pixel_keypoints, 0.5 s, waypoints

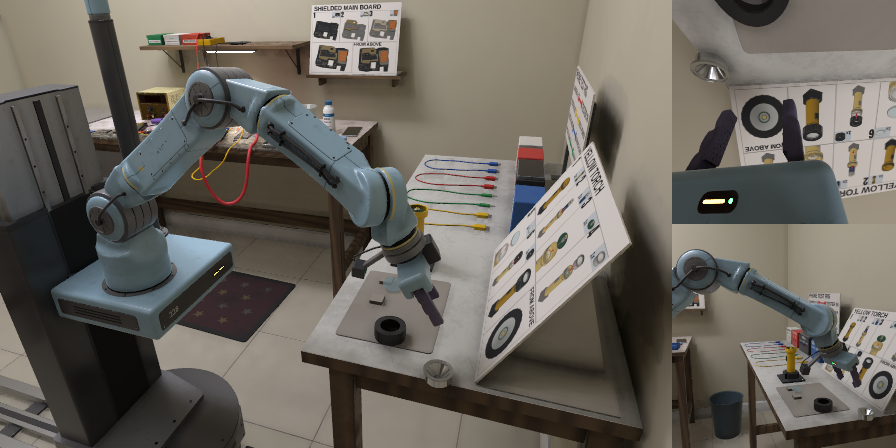R 156 113 765, 50 79 34, 9 -44 89, 57. Base. Camera 533, -4 -90 -44

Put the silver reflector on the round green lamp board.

R558580451598694437600645440 B500500500
